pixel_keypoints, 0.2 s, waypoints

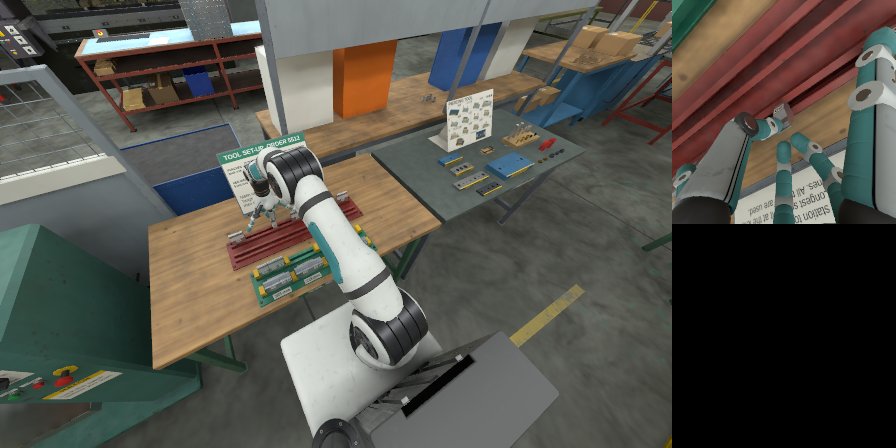R -292 -35 1015, 0 61 79, -47 -70 54, 17, tips 0 -17 147, 109 -35 133, 9 13 147, -10 13 146, -113 -36 129. Camera 877, 0 -61 -79

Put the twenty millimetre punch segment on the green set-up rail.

R429464519437494521436489513t500505500i504499496m497496500r503496500l500500500
